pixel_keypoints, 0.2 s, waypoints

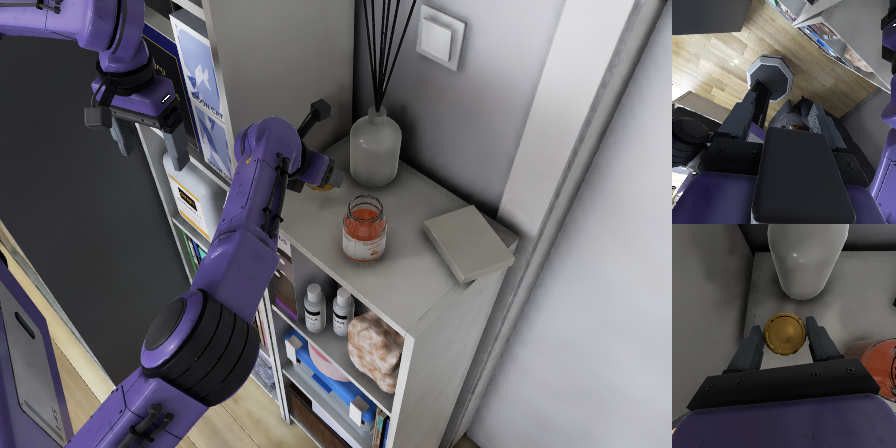R -26 -92 997, 34 7 94, 86 39 -34, 60. L -263 -105 824, 0 65 76, 93 28 -24, 78. Camera 772, 0 -65 -76

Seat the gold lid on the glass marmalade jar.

R443400393467412403499443395 L296288500348403500290379500
